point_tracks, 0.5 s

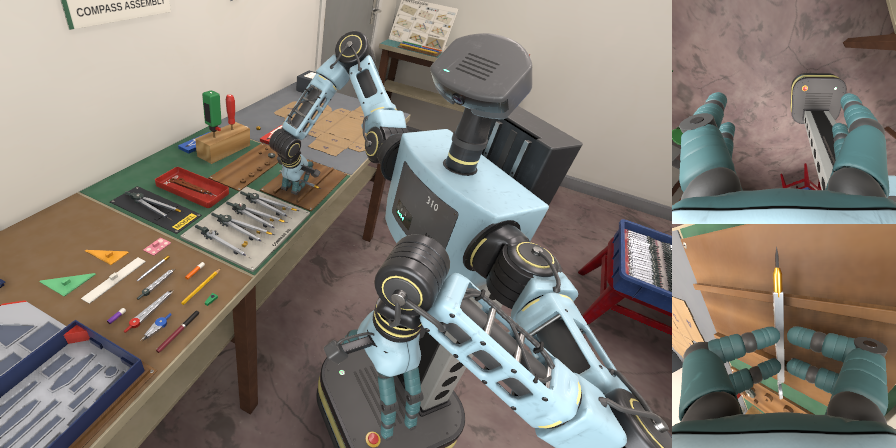R -117 -137 1306, 11 38 92, -44 84 -30, 6, tips 19 -11 109, 19 11 109, -19 10 109, -19 -11 109. L 58 225 569, -12 77 62, -39 -61 69, 112, tips 19 66 131, 19 -66 131, -19 -66 131, -19 66 131. Base. Camera 731, 11 -77 -62
0: (291.7, 162.1, 1.196)
1: (301.1, 178.1, 1.310)
2: (297.5, 184.4, 1.303)
3: (0.019, -0.011, 0.109)
4: (0.019, 0.011, 0.109)
5: (-0.019, 0.010, 0.109)
6: (-0.019, -0.011, 0.109)
10: (392.7, 329.1, 0.495)
11: (355.7, 342.4, 0.615)
12: (398.4, 424.0, 0.524)
13: (0.019, 0.066, 0.131)
14: (0.019, -0.066, 0.131)
15: (-0.019, -0.066, 0.131)
16: (-0.019, 0.066, 0.131)
base: (0.000, 0.000, 0.000)

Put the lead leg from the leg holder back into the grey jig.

0: (292.1, 158.9, 1.187)
1: (301.1, 175.9, 1.301)
2: (297.2, 182.4, 1.292)
4: (0.019, 0.012, 0.109)
5: (-0.019, 0.011, 0.109)
6: (-0.019, -0.012, 0.109)
10: (392.8, 328.9, 0.495)
11: (355.7, 342.3, 0.615)
12: (398.5, 423.9, 0.524)
